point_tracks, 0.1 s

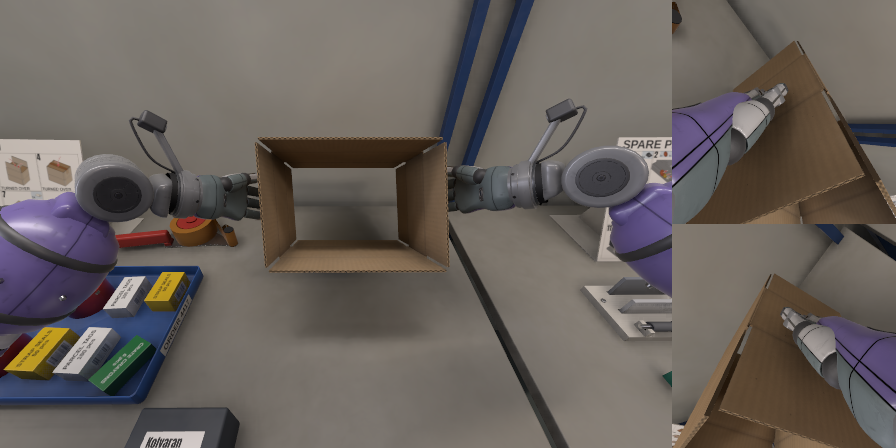R 133 -63 442, -99 1 17, 17 6 98, 29, tips 55 104 74, 27 142 98, 4 155 101, -18 146 97. L -82 -51 442, 99 0 15, 15 -6 -99, 31, tips 56 -104 75, 27 -144 96, 4 -155 100, -18 -148 94. Base. Head 2 40. Camera 506, 0 -77 -64
0: (492.5, 183.2, 0.422)
1: (416.7, 182.2, 0.417)
2: (412.8, 188.3, 0.466)
3: (0.055, 0.104, 0.074)
4: (0.027, 0.142, 0.098)
5: (0.004, 0.155, 0.101)
6: (-0.018, 0.146, 0.097)
10: (209.9, 191.0, 0.424)
11: (285.5, 189.7, 0.417)
12: (286.4, 195.1, 0.467)
13: (0.056, -0.104, 0.075)
14: (0.027, -0.144, 0.096)
15: (0.004, -0.155, 0.100)
16: (-0.018, -0.148, 0.094)
base: (0.000, 0.000, 0.000)
head: (0.029, 0.698)

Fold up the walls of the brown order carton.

0: (471.7, 173.2, 0.404)
1: (392.8, 171.3, 0.398)
2: (390.8, 183.5, 0.442)
4: (0.027, 0.143, 0.097)
5: (0.005, 0.147, 0.109)
6: (-0.018, 0.144, 0.099)
10: (179.8, 180.8, 0.402)
11: (259.1, 179.9, 0.401)
12: (262.2, 188.7, 0.435)
14: (0.027, -0.143, 0.098)
15: (0.005, -0.147, 0.108)
16: (-0.018, -0.146, 0.096)
